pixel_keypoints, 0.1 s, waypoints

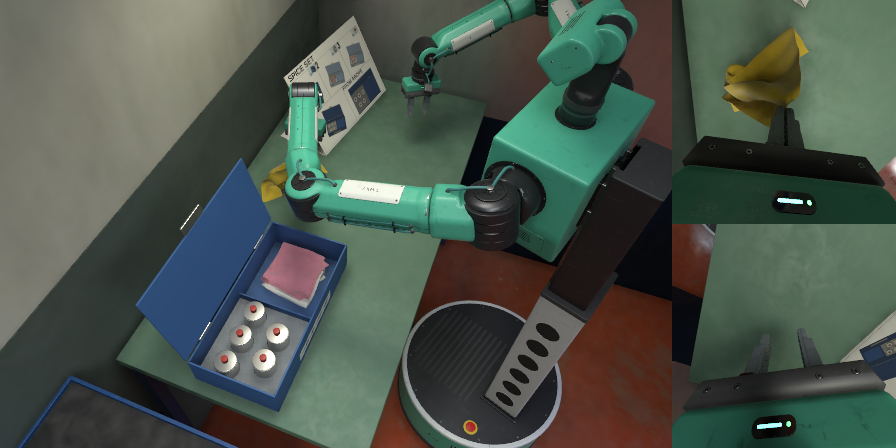R 261 -360 1714, -1 68 73, -97 17 -17, 38. L -88 -218 1612, 0 63 78, 96 22 -17, 2. Base. Camera 2135, -1 -62 -78

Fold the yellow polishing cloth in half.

R584281499587330497570331498 L468338493471385494467384493 B500500500
